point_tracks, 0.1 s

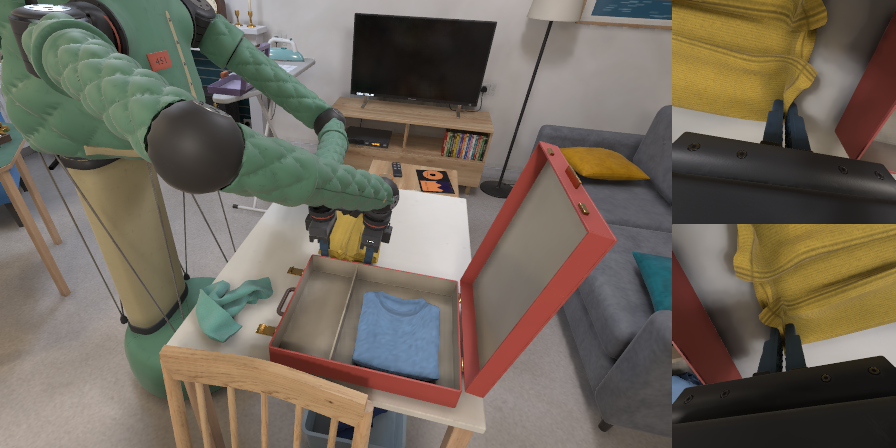R 89 93 1023, -8 78 62, 25 -59 77, 6. L -29 76 1040, 4 80 59, -24 58 -78, 5. Base. Camera 668, 3 -82 -57
0: (374.2, 222.7, 0.948)
1: (366.8, 260.0, 1.013)
2: (368.6, 253.9, 1.032)
10: (321.7, 215.0, 0.969)
11: (323.4, 253.2, 1.030)
12: (325.7, 247.4, 1.050)
base: (0.000, 0.000, 0.000)

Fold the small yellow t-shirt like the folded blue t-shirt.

0: (374.8, 219.5, 0.949)
1: (367.1, 257.3, 1.012)
2: (368.8, 251.5, 1.032)
10: (321.9, 211.8, 0.970)
11: (323.6, 250.5, 1.030)
12: (325.9, 244.9, 1.049)
